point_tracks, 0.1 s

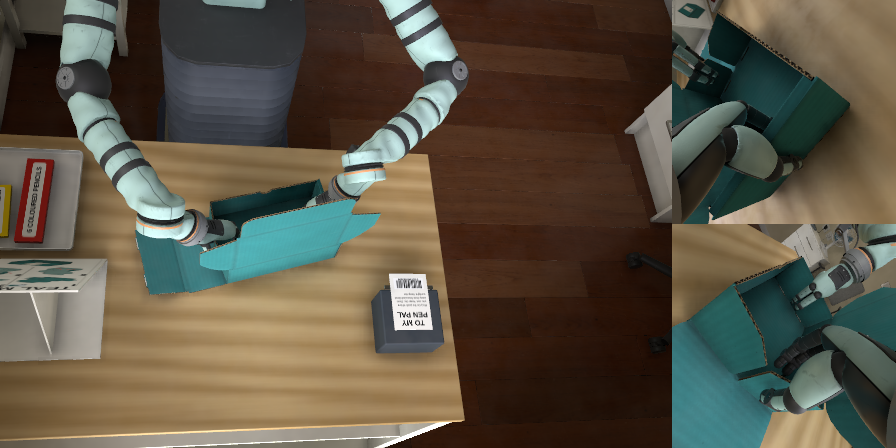R -221 51 1244, -8 57 82, 94 -24 25, 28, tips 13 19 105, 18 59 106, 4 60 106. L -26 -4 1339, 11 47 88, 95 -30 4, 4, tips 13 -30 104, 18 -47 105, 5 -47 104. Base. Camera 1221, 19 -41 -89
0: (217.3, 213.4, 1.146)
1: (209.5, 252.3, 1.238)
2: (233.8, 246.2, 1.250)
3: (0.013, 0.019, 0.105)
4: (0.018, 0.059, 0.106)
5: (0.004, 0.060, 0.106)
10: (315.1, 191.9, 1.234)
11: (328.2, 219.3, 1.339)
12: (317.2, 222.8, 1.338)
13: (0.013, -0.030, 0.104)
14: (0.018, -0.047, 0.105)
15: (0.005, -0.047, 0.104)
base: (0.000, 0.000, 0.000)

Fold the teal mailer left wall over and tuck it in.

0: (217.8, 202.2, 1.122)
1: (209.8, 242.7, 1.214)
2: (234.6, 236.5, 1.227)
3: (0.013, 0.018, 0.105)
5: (0.004, 0.059, 0.106)
10: (313.9, 193.2, 1.236)
11: (327.2, 220.0, 1.342)
12: (318.2, 222.9, 1.342)
13: (0.017, -0.056, 0.092)
14: (0.017, -0.033, 0.098)
15: (0.004, -0.037, 0.099)
